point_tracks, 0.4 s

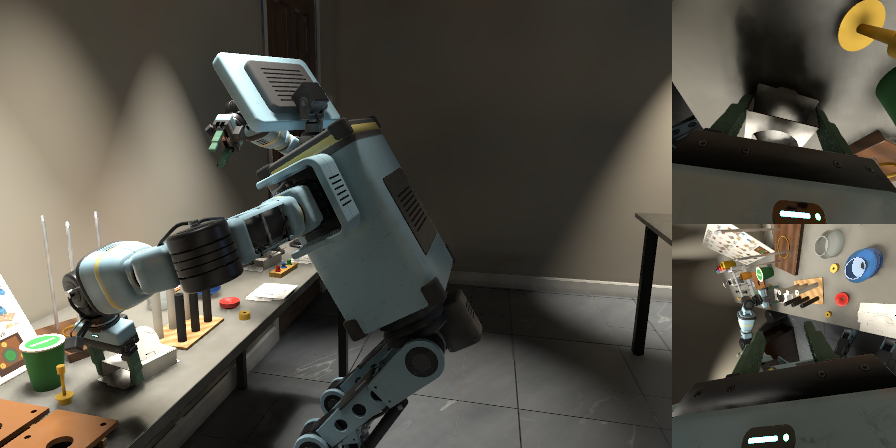R -341 -194 1512, -21 78 -59, 17 62 76, 55. L -433 298 1054, 10 91 40, -91 -8 41, 85. Base. Camera 533, -1 -98 -21
0: (230.0, 127.4, 1.583)
1: (211.9, 145.8, 1.484)
2: (220.7, 164.6, 1.541)
10: (102.3, 321.6, 1.005)
11: (99.6, 366.5, 1.075)
12: (138.7, 376.9, 1.032)
base: (0.000, 0.000, 0.000)

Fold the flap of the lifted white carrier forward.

0: (229.9, 127.4, 1.583)
1: (211.8, 145.9, 1.484)
2: (220.7, 164.6, 1.541)
10: (102.6, 320.7, 1.006)
11: (100.2, 366.2, 1.074)
12: (137.6, 376.1, 1.033)
